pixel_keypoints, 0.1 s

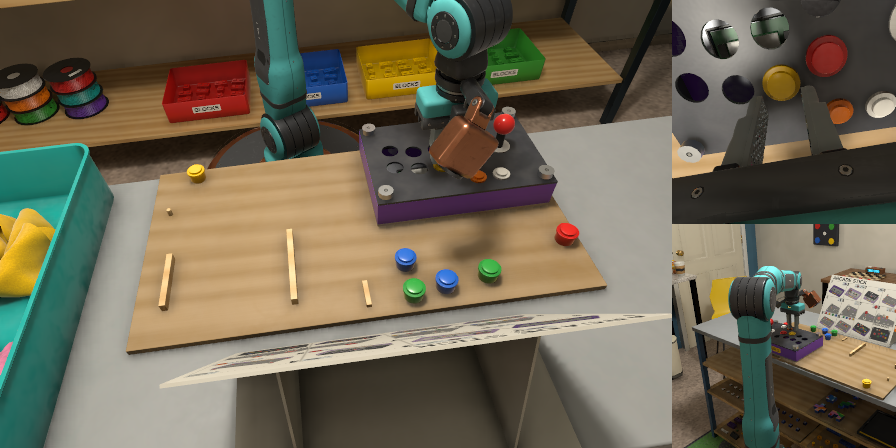R 185 -118 759, 5 66 75, 99 -15 6, 30. Camera 610, -6 -66 -75

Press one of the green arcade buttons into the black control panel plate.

R632318452606420454634408462
